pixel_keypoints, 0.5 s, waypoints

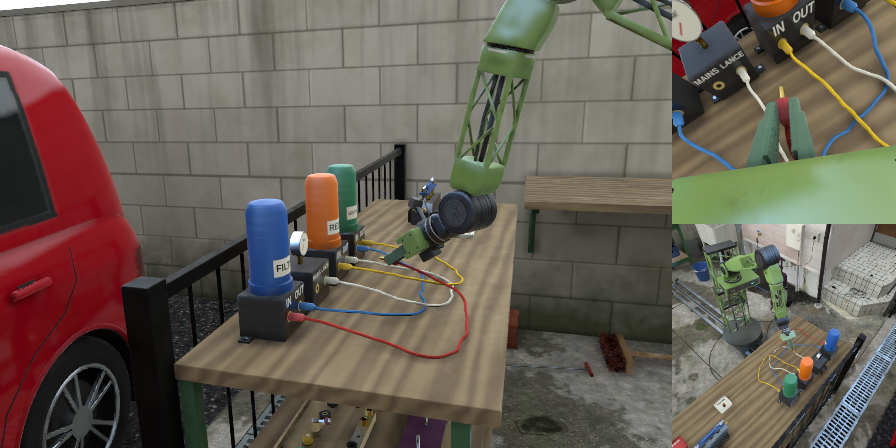R 121 83 1284, -58 45 67, 67 -21 72, 14. Base. Camera 492, -3 -97 -24

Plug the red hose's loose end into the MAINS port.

R547546497505594474508589469 B500500500
